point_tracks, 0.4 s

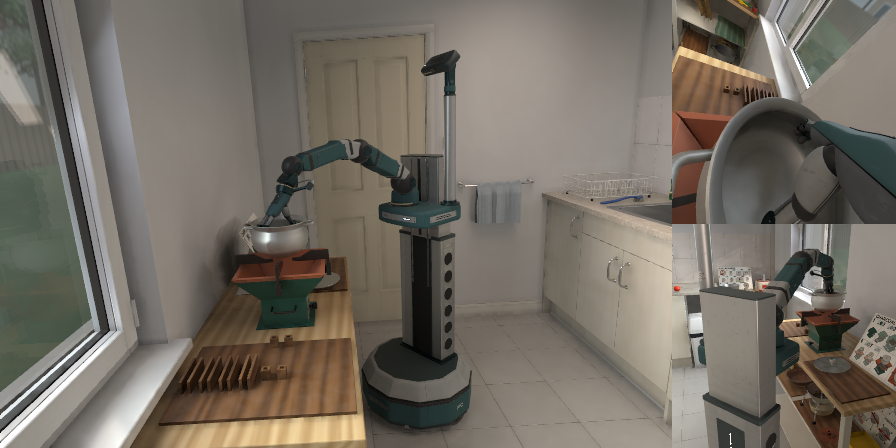R -187 33 1462, 17 93 33, -68 35 -64, 96, tips 12 -25 113, 21 129 107, 4 126 112. Base. Camera 668, -6 -97 -23
0: (273.9, 199.7, 1.423)
1: (293.8, 226.6, 1.499)
2: (268.2, 238.7, 1.425)
3: (0.012, -0.025, 0.113)
4: (0.021, 0.129, 0.107)
5: (0.004, 0.126, 0.112)
base: (0.000, 0.000, 0.000)

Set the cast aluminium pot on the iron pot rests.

0: (274.5, 201.7, 1.428)
1: (293.8, 228.6, 1.504)
2: (268.4, 240.5, 1.429)
3: (0.024, -0.058, 0.078)
4: (0.021, 0.130, 0.107)
5: (0.002, 0.153, 0.088)
